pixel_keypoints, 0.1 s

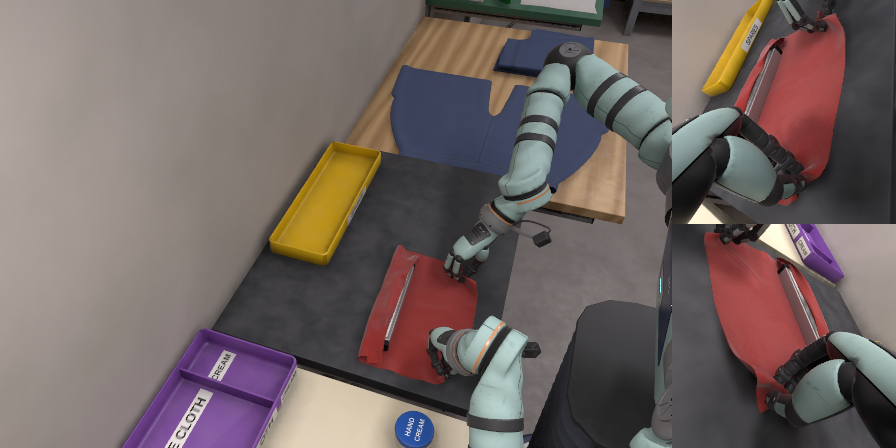R 242 98 1090, 1 73 68, -95 23 -23, 0, tips 14 35 102, 18 47 104, 4 47 104. L 177 234 946, 2 73 68, 48 59 -65, 0, tips 12 -28 104, 17 -38 104, 4 -37 105. Base. Camera 1695, -2 -73 -68

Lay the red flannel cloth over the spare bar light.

R635510504632576504619581503t500503499i500497499m500500500 L615647504610721504602707504t501491498i499506497m500503498 B500500500
